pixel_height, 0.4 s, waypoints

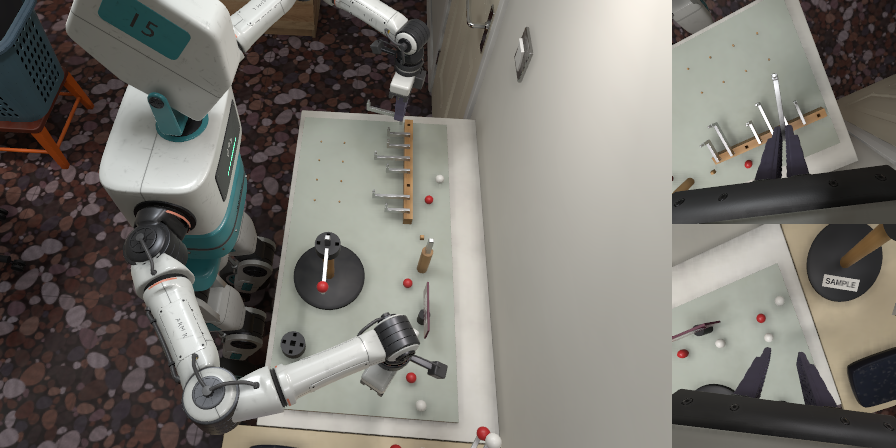R 95 1077 255, 0 100 0, -56 0 -83, 44. L 168 1055 945, -1 100 1, 35 -1 94, 7. Base. Camera 1235, 0 87 50, 100 0 0

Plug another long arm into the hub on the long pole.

L380137236500548503493 B500500500
